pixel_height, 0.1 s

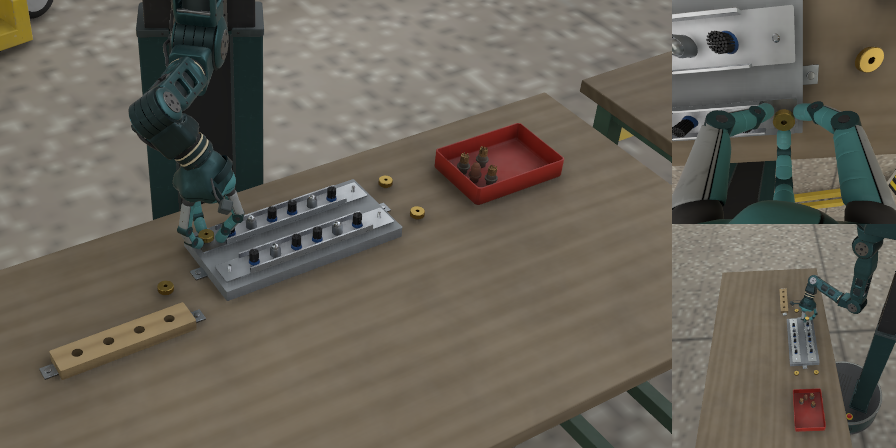R -171 1186 1441, 0 100 0, -100 0 6, 28, tips 0 -22 153, 19 11 152, -19 11 153. Base. Camera 1229, 2 63 78, 100 -4 0

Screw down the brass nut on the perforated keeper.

R205233044501486499491t500504500i498499501m504498500 B500500500
